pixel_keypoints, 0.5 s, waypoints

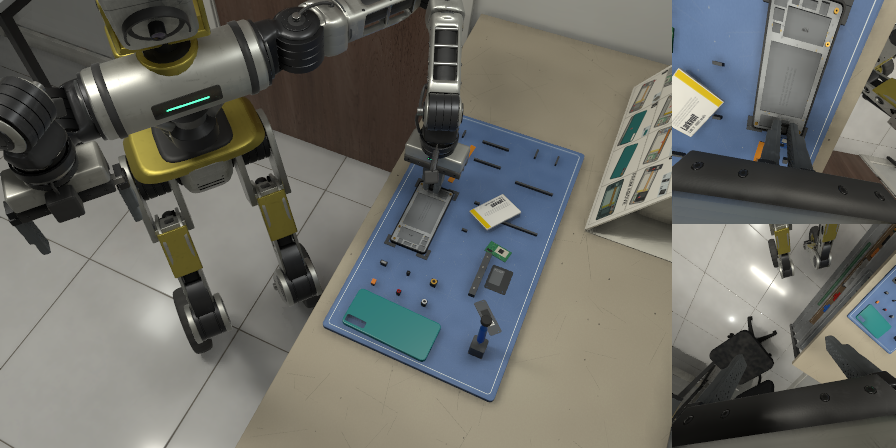R -319 4 825, 4 55 83, 92 -35 19, 110. L 192 -78 1268, 4 54 84, -89 -35 28, 10. Base. Camera 1059, -4 -55 -83

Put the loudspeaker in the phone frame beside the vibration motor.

R216417500 L599384505589439504600445505 B500500500
